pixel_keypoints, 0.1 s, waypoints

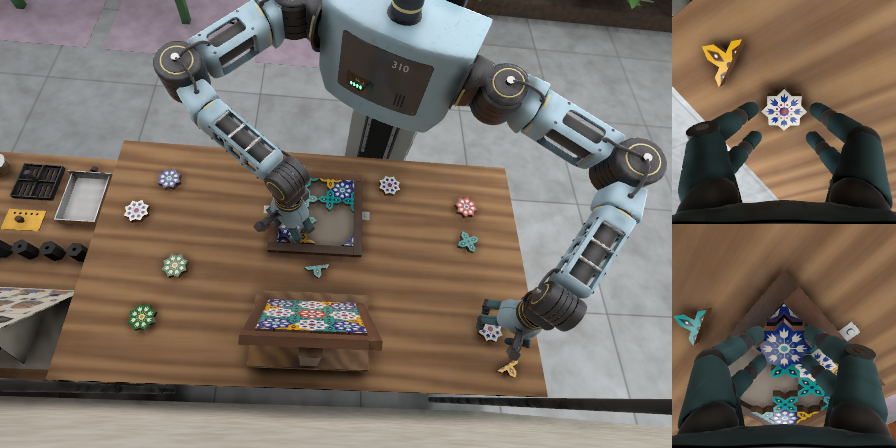R -112 6 926, -8 42 91, -68 -69 26, 39, tips 19 -27 131, 19 28 131, -19 28 131, -19 -27 131. L 372 235 861, -8 41 91, -88 -46 13, 52, tips 19 34 130, 19 -34 131, -19 -34 131, -19 34 131. Base. Camera 897, 8 -42 -91

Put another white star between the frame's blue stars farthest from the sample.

R452469505460511507448493503t500510498i500483495m500484495r500517495 L681639527642643522668663524t500499500i500500500m500501500r500499500 B500500500
